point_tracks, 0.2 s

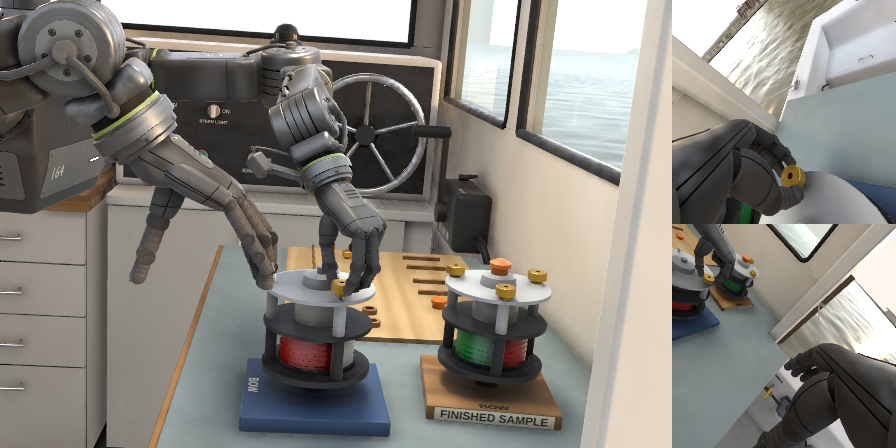R -111 39 670, -7 97 23, 97 1 24, 81, tips 13 -10 103, 18 89 104, 3 90 105, -11 90 102, -24 88 86. L 10 68 967, -7 97 23, -73 -21 65, 17, tips 13 -22 104, 20 -52 105, 5 -50 105, -8 -36 47, -19 -35 42. Base. Camera 467, 7 -97 -23
0: (204.7, 124.7, 0.642)
1: (136.7, 271.0, 0.658)
2: (261.0, 270.9, 0.682)
3: (0.013, -0.010, 0.103)
4: (0.018, 0.089, 0.104)
5: (0.003, 0.090, 0.105)
6: (-0.011, 0.090, 0.102)
7: (-0.024, 0.088, 0.086)
10: (351.3, 181.2, 0.939)
11: (332.2, 277.0, 0.979)
12: (355.1, 285.0, 0.955)
13: (0.013, -0.022, 0.104)
14: (0.020, -0.052, 0.105)
15: (0.005, -0.050, 0.105)
16: (-0.008, -0.036, 0.047)
17: (-0.019, -0.035, 0.042)
base: (0.000, 0.000, 0.000)

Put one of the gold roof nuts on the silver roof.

0: (204.6, 124.7, 0.642)
1: (136.6, 271.1, 0.658)
2: (260.9, 271.0, 0.682)
10: (351.6, 181.8, 0.940)
11: (338.8, 279.0, 0.976)
12: (349.4, 284.4, 0.958)
13: (0.014, -0.033, 0.101)
14: (0.019, -0.044, 0.103)
15: (0.005, -0.047, 0.103)
17: (-0.018, -0.035, 0.042)
